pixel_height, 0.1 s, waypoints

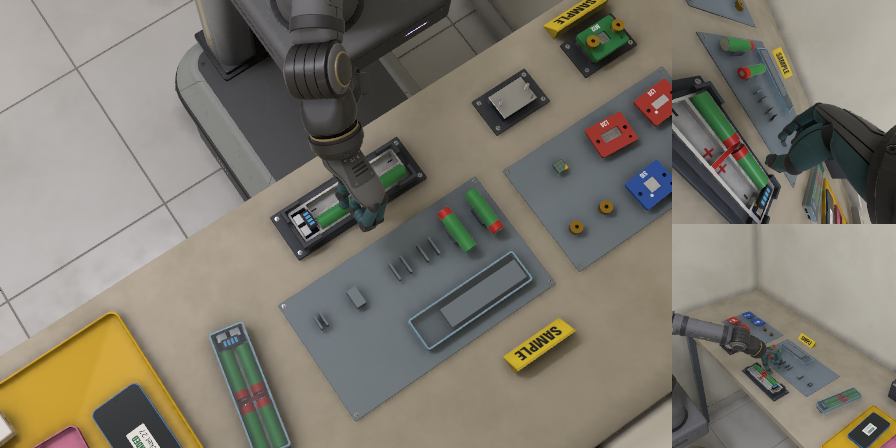R 26 1173 349, -17 96 -23, 63 -8 -77, 16, tips 13 20 104, 13 59 105, 6 37 62. Base. Camera 1230, 0 96 28, 100 0 0

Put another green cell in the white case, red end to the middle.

R382213061500454503500t500500500m500500500 B500500500
